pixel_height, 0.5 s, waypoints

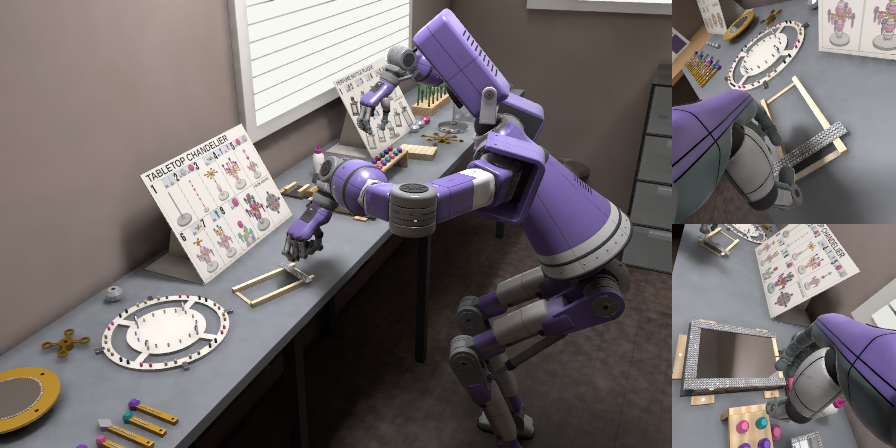R 102 623 1899, 0 100 0, -87 0 -49, 35, tips 15 22 125, 23 71 125, 6 72 126, -10 40 66. L -97 773 1366, 3 100 2, 77 -4 63, 16, tips 17 -25 107, 17 -69 108, 6 -44 74, -10 -40 66. Base. Camera 827, -1 45 89, 100 3 0

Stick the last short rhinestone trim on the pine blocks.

R375127203500500500501t500499500i500499500r500500500 L293273010500497500501t499500500i500500500m500500500r500500500 B500500500
